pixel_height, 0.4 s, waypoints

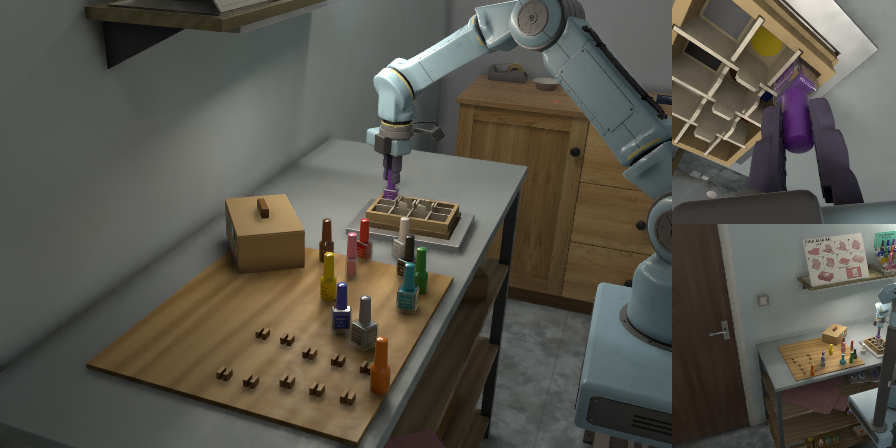R 130 540 1452, 0 100 0, -53 0 85, 16. Base. Camera 634, 1 41 91, 100 -2 0

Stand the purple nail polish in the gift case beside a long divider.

R393183078500500500484 B500500500
